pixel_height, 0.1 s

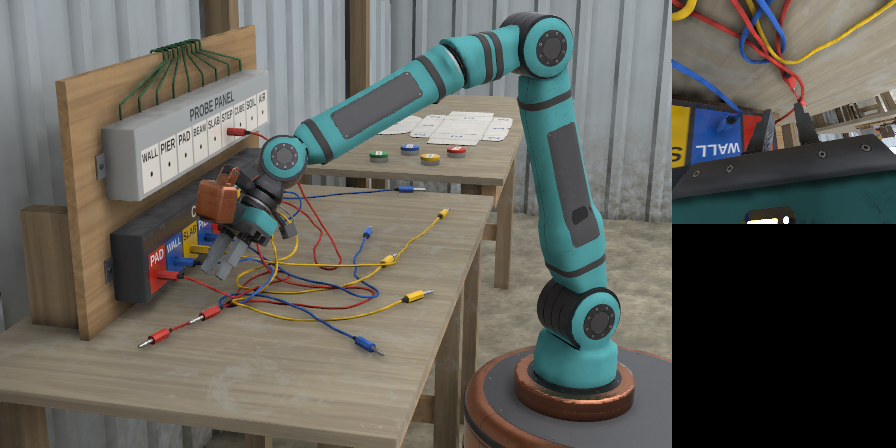R -211 561 1541, -50 72 -48, 69 0 -72, 29. Camera 637, 0 30 95, 100 1 0

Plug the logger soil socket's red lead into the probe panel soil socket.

R209284049500499500500
